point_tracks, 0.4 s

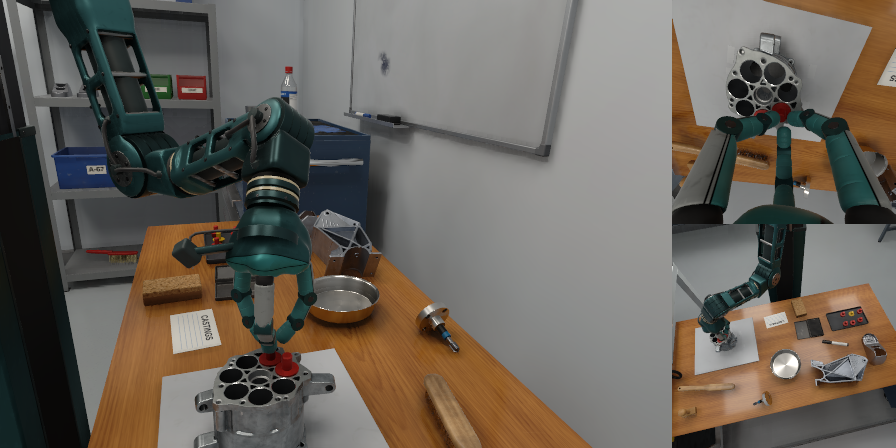R -78 133 516, -4 95 31, 2 -31 95, 11, tips 0 -15 152, 12 7 152, -12 7 152. Base. Camera 427, 3 -95 -31
0: (269.8, 239.8, 0.478)
1: (268.3, 340.6, 0.501)
2: (272.5, 326.2, 0.530)
3: (0.000, -0.015, 0.152)
4: (0.012, 0.007, 0.152)
5: (-0.012, 0.007, 0.152)
base: (0.000, 0.000, 0.000)

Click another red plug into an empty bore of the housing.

0: (279.9, 202.9, 0.546)
1: (282.2, 295.2, 0.564)
2: (278.3, 281.1, 0.603)
3: (0.000, -0.019, 0.152)
4: (0.017, 0.010, 0.152)
5: (-0.017, 0.010, 0.152)
